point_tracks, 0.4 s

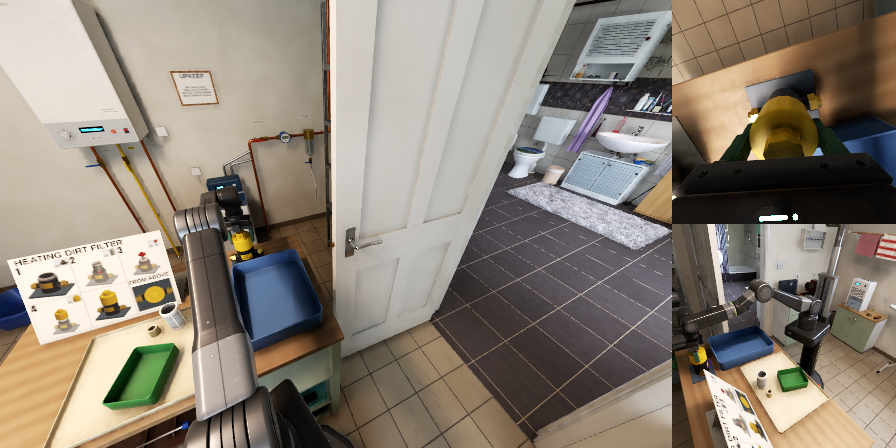R -426 74 1020, 0 82 58, 98 -13 18, 79. Base. Camera 779, 0 -82 -58
0: (234.8, 217.2, 0.951)
1: (230.0, 240.7, 1.011)
2: (252.9, 237.7, 1.029)
base: (0.000, 0.000, 0.000)

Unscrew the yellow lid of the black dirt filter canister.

0: (234.8, 217.2, 0.952)
1: (228.3, 240.9, 1.010)
2: (254.5, 237.5, 1.031)
